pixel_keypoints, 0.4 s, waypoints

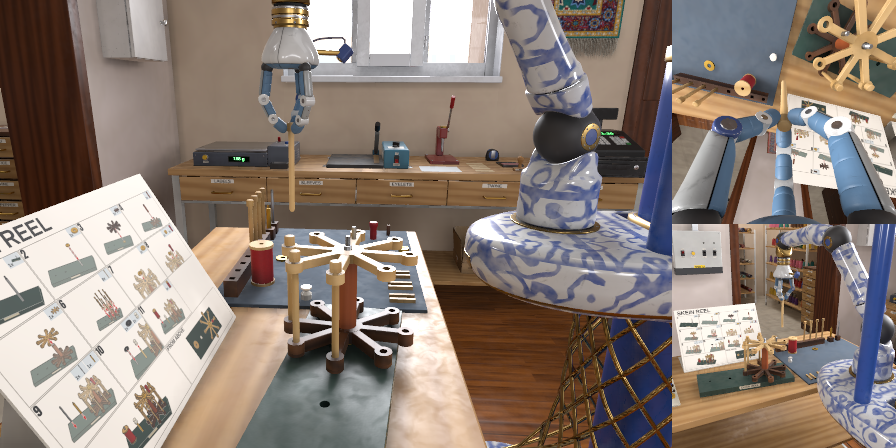R -75 -167 781, -2 96 28, -33 26 -91, 10, tips 0 -13 146, 12 7 146, -11 6 146. Base. Camera 405, 0 -96 -28

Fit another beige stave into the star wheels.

R480243415481365414479367423t500509496i489494494m512494493 B500500500
